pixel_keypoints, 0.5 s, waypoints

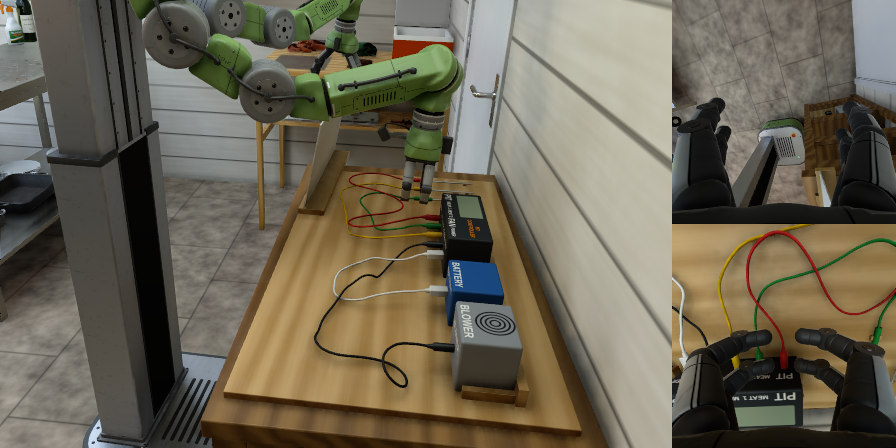R 155 -51 1140, -11 89 45, 15 -43 89, 22, tips 18 -19 131, 18 19 131, -18 19 130, -18 -19 131. L 2 -436 1723, -15 81 57, 91 34 -25, 126, tips 18 74 147, 18 -74 147, -18 -74 147, -18 74 147. Base. Camera 535, 3 -90 -44

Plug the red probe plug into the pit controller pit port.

R566379440558486420560456463t500472516i500526514m500527515r500474514 L506225500 B500500500
